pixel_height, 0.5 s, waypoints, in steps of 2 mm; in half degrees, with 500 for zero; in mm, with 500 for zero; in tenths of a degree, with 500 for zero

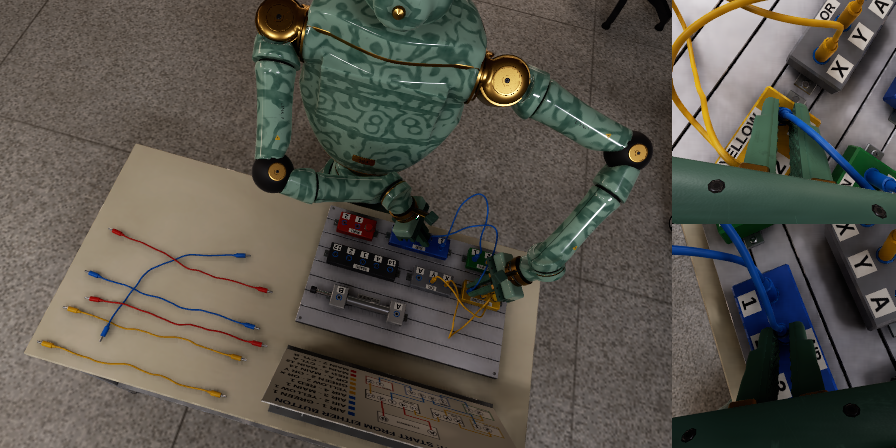R 344 1205 523, 57 78 -25, -41 1 -91, 10. L 457 1204 389, -54 84 -7, -13 0 99, 10. Base. Camera 2083, 8 90 42, 100 -9 0

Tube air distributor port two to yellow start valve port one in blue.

R424240437500501501490 L471289438499500500490 B500500500
